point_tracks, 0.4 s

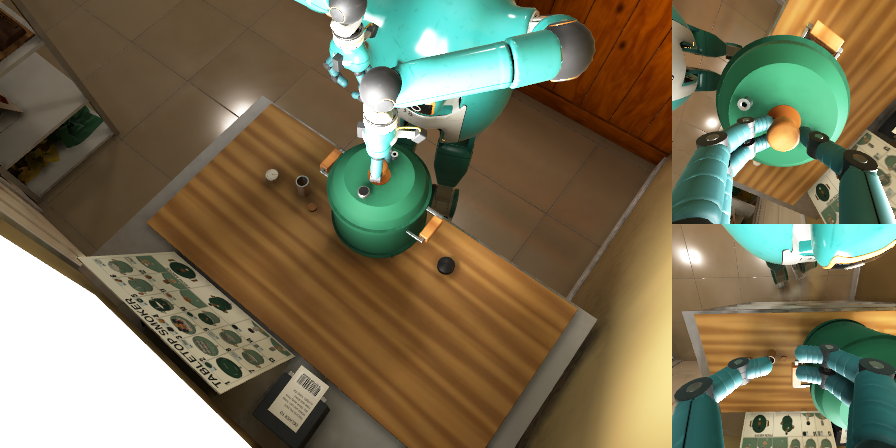R 34 -294 1149, 6 43 90, 79 53 -31, 22, tips 0 -20 130, 12 18 130, -12 19 131. L 88 -117 1061, 6 43 90, -19 89 -41, 25, tips 0 22 144, 12 -19 146, -12 -20 146. Base. Camera 2087, -6 -42 -90
0: (348.4, 48.7, 1.041)
1: (343.0, 84.5, 1.156)
2: (358.1, 93.1, 1.143)
3: (0.000, -0.020, 0.130)
4: (0.012, 0.018, 0.130)
5: (-0.012, 0.019, 0.131)
10: (379.5, 130.1, 0.953)
11: (376.9, 174.4, 1.052)
12: (380.4, 155.8, 1.070)
13: (0.000, 0.022, 0.144)
14: (0.012, -0.019, 0.146)
15: (-0.012, -0.020, 0.146)
base: (0.000, 0.000, 0.000)

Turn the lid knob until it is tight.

0: (348.6, 48.5, 1.041)
1: (343.0, 84.3, 1.155)
2: (358.2, 93.0, 1.142)
3: (0.000, -0.021, 0.130)
4: (0.012, 0.019, 0.130)
10: (379.5, 132.3, 0.957)
11: (373.5, 170.7, 1.062)
12: (384.8, 162.6, 1.068)
13: (0.000, -0.011, 0.127)
14: (0.012, 0.007, 0.135)
15: (-0.012, 0.006, 0.135)
